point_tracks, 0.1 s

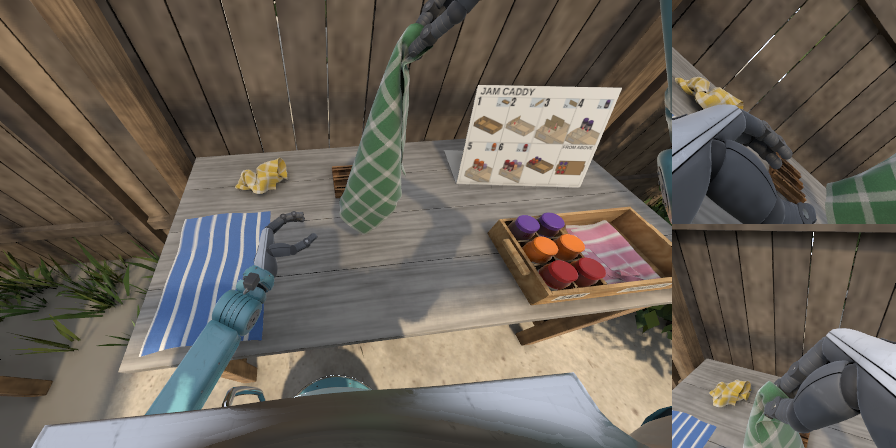R 108 -241 324, -64 51 57, -10 -79 60, 0, tips 16 41 124, 22 50 126, 4 46 125. L -72 7 563, 86 -41 31, 51 69 -52, 51, tips 15 -14 124, 21 -80 125, 4 -79 125. Base. Camera 1394, 0 -60 -80
0: (510.3, -64.1, 0.255)
1: (418.1, 45.5, 0.318)
2: (413.6, 40.3, 0.330)
3: (0.016, 0.041, 0.124)
4: (0.022, 0.050, 0.126)
5: (0.004, 0.046, 0.125)
10: (254.0, 248.9, 0.526)
11: (310.8, 237.1, 0.544)
12: (297.3, 216.0, 0.581)
13: (0.015, -0.014, 0.124)
14: (0.021, -0.080, 0.125)
15: (0.004, -0.079, 0.125)
base: (0.000, 0.000, 0.000)

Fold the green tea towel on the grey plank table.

0: (510.3, -64.2, 0.255)
1: (418.2, 45.5, 0.318)
2: (413.6, 40.2, 0.330)
3: (0.019, 0.074, 0.107)
4: (0.018, 0.025, 0.112)
5: (0.005, 0.036, 0.118)
10: (254.0, 248.9, 0.526)
11: (310.8, 237.1, 0.544)
12: (297.2, 215.9, 0.581)
13: (0.015, -0.013, 0.125)
